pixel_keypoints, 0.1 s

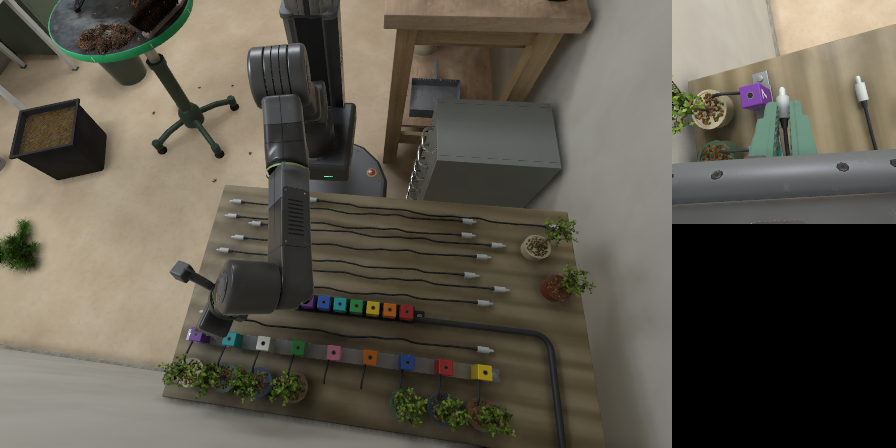R -244 172 659, -52 36 78, 24 -81 54, 9. Base. Camera 740, -7 -41 -91

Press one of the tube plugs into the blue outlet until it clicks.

R380597447370630464377617458 B500500500
